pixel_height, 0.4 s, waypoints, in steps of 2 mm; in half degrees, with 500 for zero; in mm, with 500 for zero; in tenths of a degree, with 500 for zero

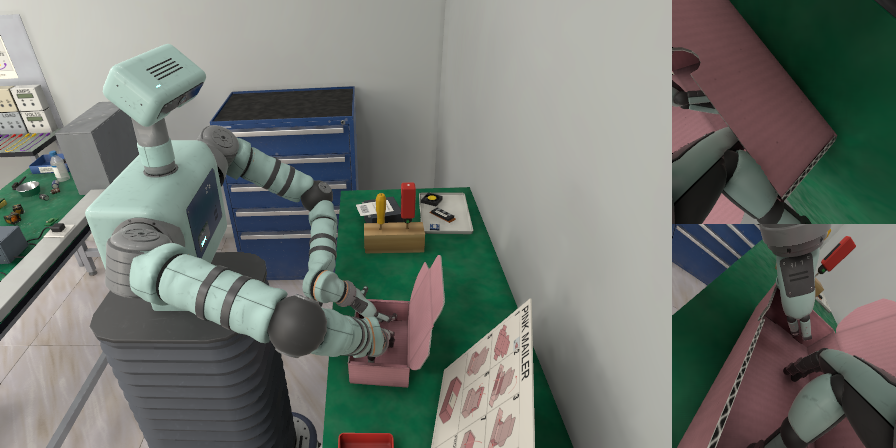R 53 902 782, 2 100 2, 47 -2 88, 81, tips 13 -7 102, 18 88 105, 3 91 105. L 63 874 941, 52 45 73, -63 -38 68, 81, tips 10 14 102, 19 -85 105, 4 -91 105. Base. Camera 1745, -3 55 84, 100 6 0

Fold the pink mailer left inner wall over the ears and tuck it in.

R378360417498500502488t501501500i500500500m501491502 L379304430504497495488t514487504i498511502m499506502 B500500500
